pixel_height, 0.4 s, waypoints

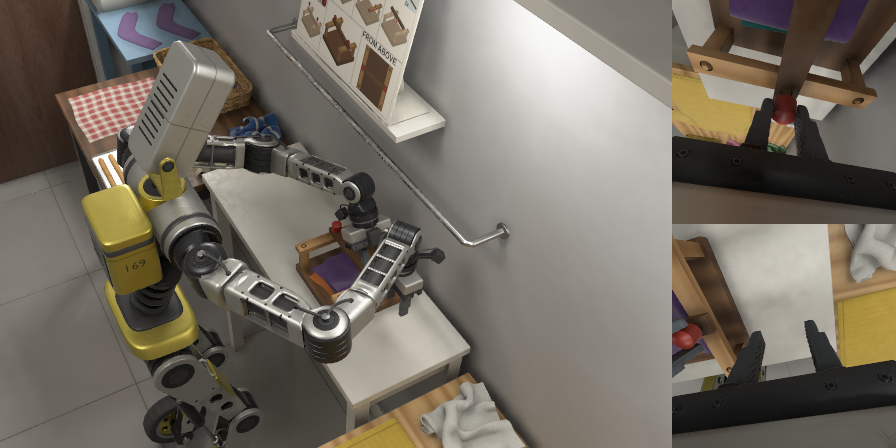R 156 1323 1093, 0 100 0, 47 0 -88, 46. L 113 1342 1208, 22 89 -40, 87 0 48, 25. Base. Camera 1485, 1 70 71, 100 -1 0

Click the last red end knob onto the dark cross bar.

R396301162 L374270137500500500475 B500500500
